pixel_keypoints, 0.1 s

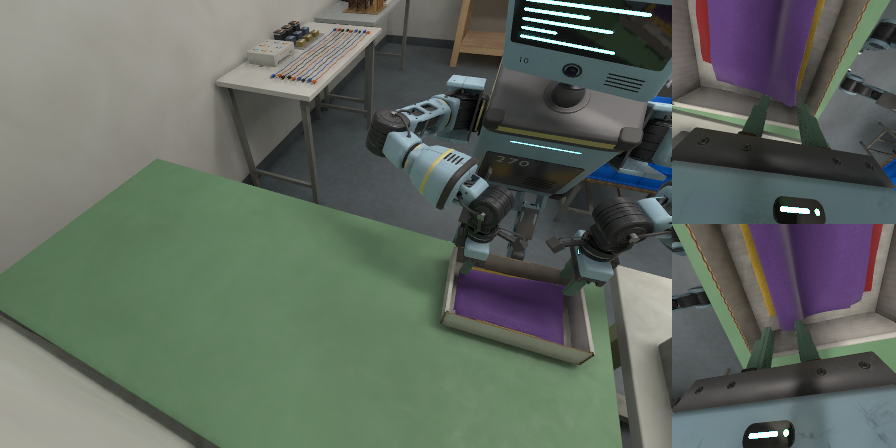R 336 103 819, 4 68 73, -33 70 -63, 30. L 545 136 743, 6 68 73, 33 -70 63, 40. Base. Camera 751, -5 -68 -73

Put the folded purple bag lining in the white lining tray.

R640519518 L756538500727568503731603497 B500500500
